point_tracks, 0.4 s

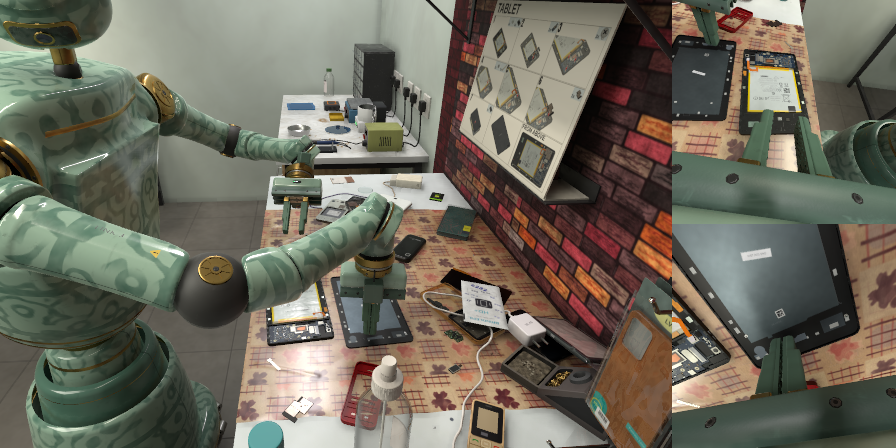R 62 186 760, -2 92 38, 100 4 -4, 1. L -93 9 917, -5 87 -49, -100 -3 4, 24. Base. Camera 553, 1 -88 -48
0: (372.5, 267.0, 0.714)
1: (363.2, 324.9, 0.760)
2: (374.7, 325.5, 0.759)
10: (297.6, 182.2, 0.976)
11: (282.8, 226.6, 0.918)
12: (302.6, 227.2, 0.916)
base: (0.000, 0.000, 0.000)

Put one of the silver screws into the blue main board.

0: (333.3, 240.6, 0.685)
1: (326.8, 282.6, 0.773)
2: (340.1, 283.2, 0.772)
10: (293.5, 186.2, 0.934)
11: (277.7, 233.1, 0.876)
12: (298.6, 233.7, 0.874)
